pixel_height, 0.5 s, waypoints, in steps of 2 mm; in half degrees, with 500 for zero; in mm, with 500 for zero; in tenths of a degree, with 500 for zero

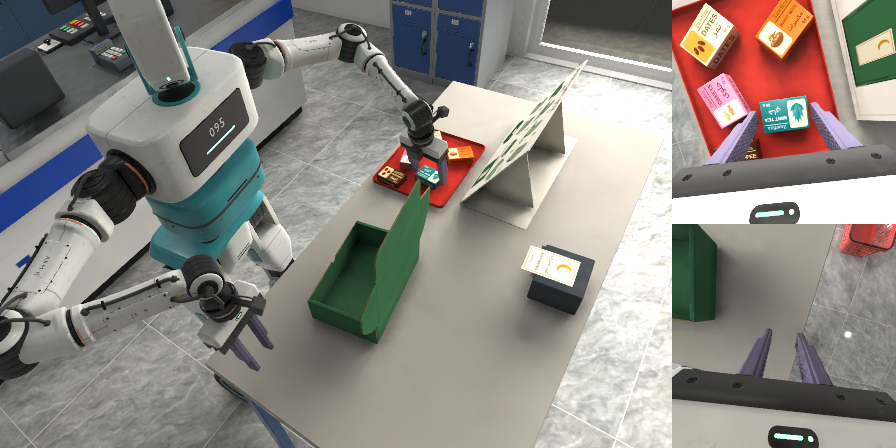R -263 896 437, 15 98 -8, -47 0 -88, 40. L 161 1006 1039, 16 97 18, 73 0 -68, 88. Base. Camera 1818, -9 75 65, 99 12 0

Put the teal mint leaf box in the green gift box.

R259353461 L429174403500500500472 B500500500
